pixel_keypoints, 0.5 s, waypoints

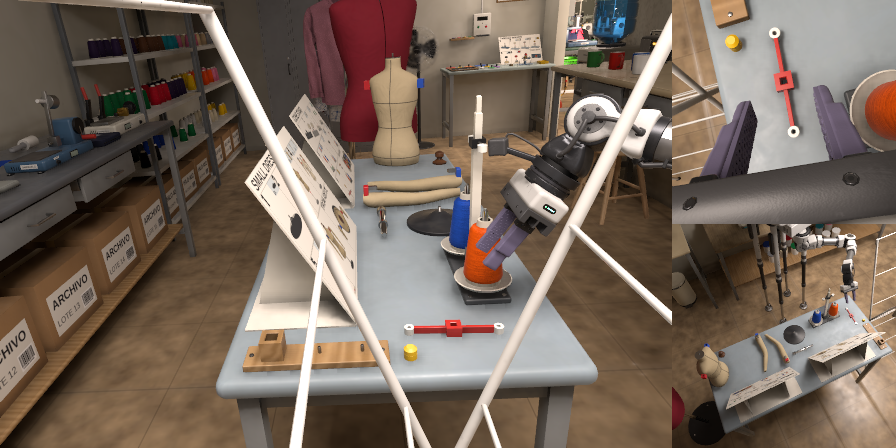R 229 41 712, -50 78 38, 9 -39 91, 46. Base. Camera 467, -8 -92 -38

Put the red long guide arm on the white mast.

R667534546621639546615605542 B500500500
